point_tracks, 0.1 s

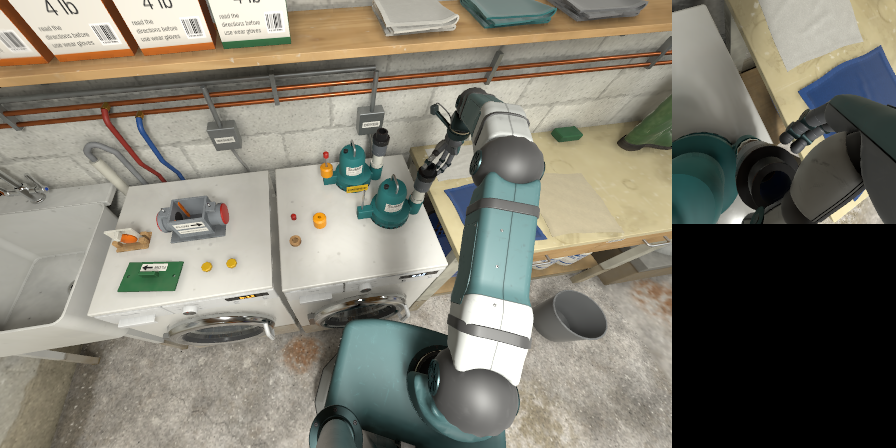R 319 -188 884, -51 69 51, 68 -3 73, 77, tips 15 1 124, 21 92 125, 4 93 125. Base. Head 15 58. Camera 879, 0 -53 -85
0: (456.8, 136.5, 0.823)
1: (423.8, 165.3, 0.848)
2: (435.8, 168.9, 0.919)
3: (0.015, 0.001, 0.124)
4: (0.021, 0.092, 0.125)
5: (0.004, 0.093, 0.125)
base: (0.000, 0.000, 0.000)
head: (0.262, 1.012)

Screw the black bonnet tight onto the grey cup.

0: (445.4, 131.0, 0.837)
1: (427.1, 167.9, 0.842)
2: (429.9, 165.8, 0.927)
5: (0.004, 0.094, 0.125)
head: (0.260, 1.010)
